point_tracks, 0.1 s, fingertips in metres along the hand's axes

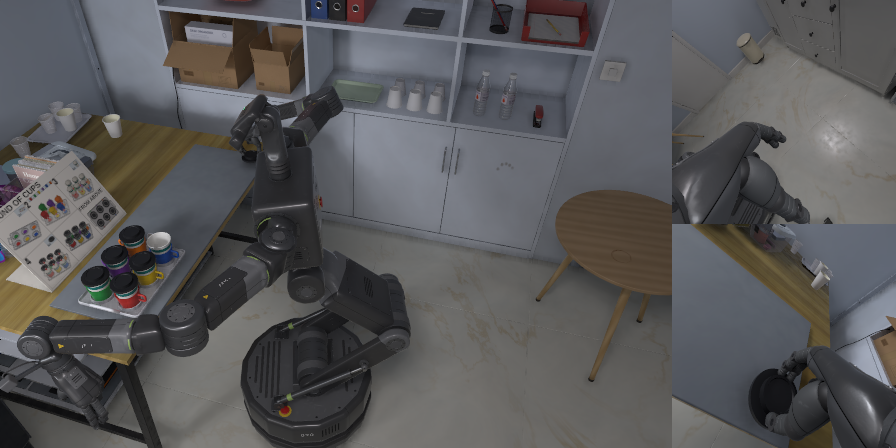R -360 -301 2288, 1 75 66, -95 -21 25, 51, tips 15 14 124, 24 80 125, 6 80 125, -10 41 60, -21 40 54. L -596 434 1259, -24 68 69, -86 -49 18, 93, tips 15 7 124, 24 -101 126, 6 -101 126, -10 -41 66, -22 -39 59. Base. Camera 2094, -1 -75 -66
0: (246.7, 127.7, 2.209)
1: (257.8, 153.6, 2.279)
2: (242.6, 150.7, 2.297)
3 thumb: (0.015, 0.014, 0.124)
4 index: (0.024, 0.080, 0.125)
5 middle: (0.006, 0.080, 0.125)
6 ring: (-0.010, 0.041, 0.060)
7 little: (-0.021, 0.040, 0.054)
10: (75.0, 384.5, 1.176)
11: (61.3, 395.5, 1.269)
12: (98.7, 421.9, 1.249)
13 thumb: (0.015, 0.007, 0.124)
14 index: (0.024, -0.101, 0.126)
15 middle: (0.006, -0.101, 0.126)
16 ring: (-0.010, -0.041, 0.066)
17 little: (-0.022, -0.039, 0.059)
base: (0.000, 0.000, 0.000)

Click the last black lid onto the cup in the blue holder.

0: (240.0, 130.7, 2.165)
1: (249.8, 157.0, 2.236)
2: (237.9, 154.3, 2.252)
3 thumb: (0.015, 0.021, 0.124)
4 index: (0.023, 0.077, 0.125)
5 middle: (0.006, 0.075, 0.125)
6 ring: (-0.010, 0.042, 0.057)
7 little: (-0.021, 0.040, 0.053)
10: (74.8, 385.0, 1.175)
11: (61.2, 395.9, 1.269)
12: (98.6, 422.4, 1.249)
13 thumb: (0.015, 0.007, 0.125)
17 little: (-0.021, -0.039, 0.059)
